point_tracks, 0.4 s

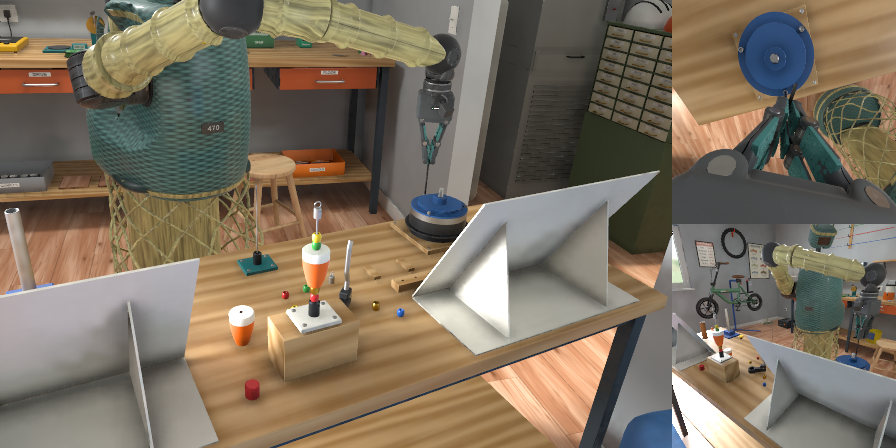R 221 -166 1352, -4 90 44, -99 -8 7, 3. Camera 613, 5 -90 -44
0: (434.1, 103.1, 1.299)
1: (433.0, 153.5, 1.351)
2: (423.2, 152.8, 1.352)

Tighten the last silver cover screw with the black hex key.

0: (437.5, 104.1, 1.297)
1: (434.7, 155.3, 1.343)
2: (428.0, 153.1, 1.356)
